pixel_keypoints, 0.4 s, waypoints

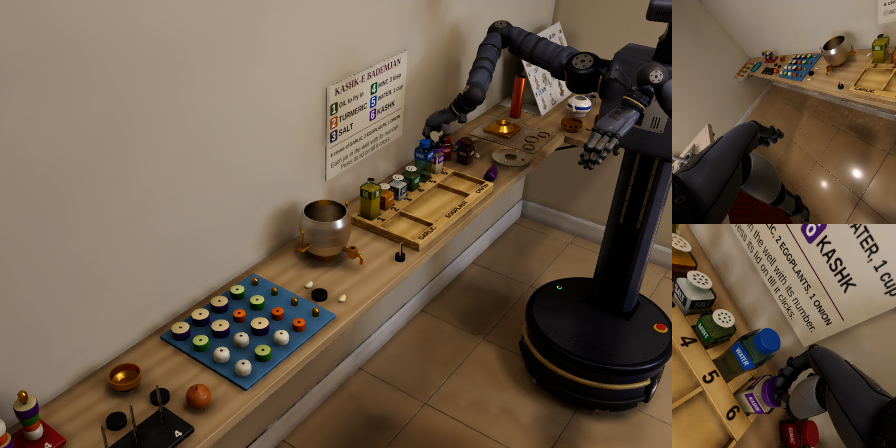R 336 -271 2427, 2 74 67, -96 -18 23, 4, tips 15 38 123, 23 54 123, 6 60 125, -10 40 66, -21 39 60. L 668 -171 1832, -1 85 53, 86 -26 43, 96, tips 15 12 123, 21 -106 124, 4 -106 125, -13 -107 122, -28 -104 102. Base. Camera 1192, 1 -85 -53

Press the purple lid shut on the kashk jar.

R600334500604380499592377501t501490503i503516505m500500500r500501499l500500500 L769332501775391500743406501 B499500500
